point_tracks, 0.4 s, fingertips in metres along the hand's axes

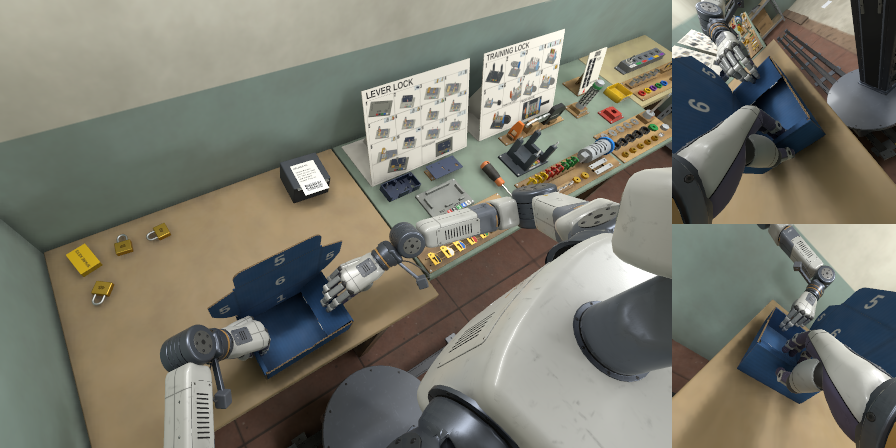R 16 191 924, -44 64 63, -72 17 -68, 32, tips 17 47 122, 21 93 125, 4 95 126, -12 77 111, -23 56 98. L -189 295 850, -12 52 85, -85 39 -36, 6, tips 16 -39 126, 23 -60 128, 8 -60 131, -9 -38 57, -21 -38 55. Base. Camera 934, 12 -52 -84
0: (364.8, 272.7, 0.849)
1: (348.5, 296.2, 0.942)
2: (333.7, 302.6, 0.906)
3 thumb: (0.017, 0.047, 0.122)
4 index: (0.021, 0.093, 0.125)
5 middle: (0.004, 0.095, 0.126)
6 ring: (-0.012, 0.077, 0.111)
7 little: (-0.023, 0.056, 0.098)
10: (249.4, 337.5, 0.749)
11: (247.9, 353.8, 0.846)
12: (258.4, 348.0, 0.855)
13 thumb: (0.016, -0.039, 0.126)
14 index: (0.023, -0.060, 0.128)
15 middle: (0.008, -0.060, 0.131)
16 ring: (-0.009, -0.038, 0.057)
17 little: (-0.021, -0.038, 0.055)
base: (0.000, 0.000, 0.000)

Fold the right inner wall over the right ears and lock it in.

0: (350.3, 281.0, 0.836)
1: (345.9, 297.9, 0.941)
2: (334.0, 304.4, 0.926)
3 thumb: (0.018, 0.052, 0.118)
5 middle: (0.004, 0.094, 0.125)
6 ring: (-0.013, 0.076, 0.115)
7 little: (-0.023, 0.060, 0.101)
10: (249.2, 337.7, 0.750)
11: (249.1, 353.4, 0.848)
12: (257.1, 348.9, 0.855)
13 thumb: (0.016, -0.046, 0.124)
14 index: (0.023, -0.058, 0.127)
15 middle: (0.008, -0.057, 0.130)
